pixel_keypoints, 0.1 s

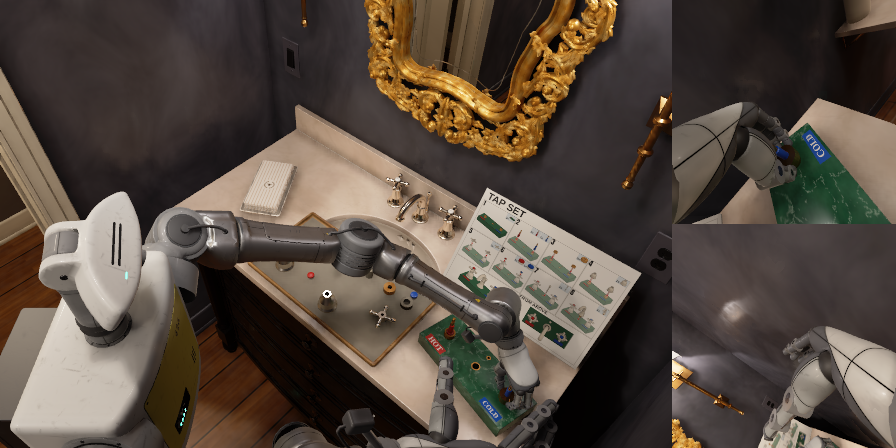R 185 191 636, 51 -54 67, 86 39 -33, 104, tips 9 -10 133, 25 112 135, 7 113 135, -11 113 131. L 400 398 1276, 1 67 74, -46 -66 60, 28, tips 15 -29 134, 26 -72 136, 7 -73 135, -11 -45 61. Base. Camera 1288, -1 -67 -74

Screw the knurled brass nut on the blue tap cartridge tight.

R621865501609704501709782501 L682716501661738502677766500t500500499i500499500m500499500r500500502 B500500500
